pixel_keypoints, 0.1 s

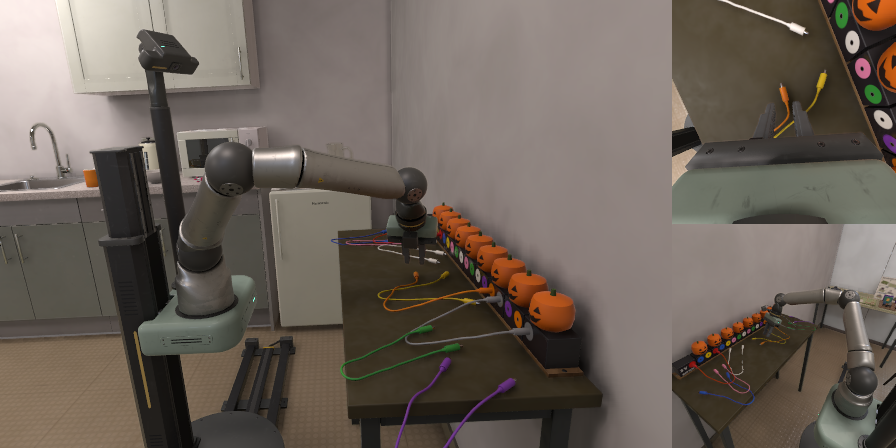R 194 84 1006, 18 74 65, 95 4 -31, 25. Base. Camera 418, -5 -96 -26

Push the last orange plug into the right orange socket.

R574495501568548501586550501 B500500500
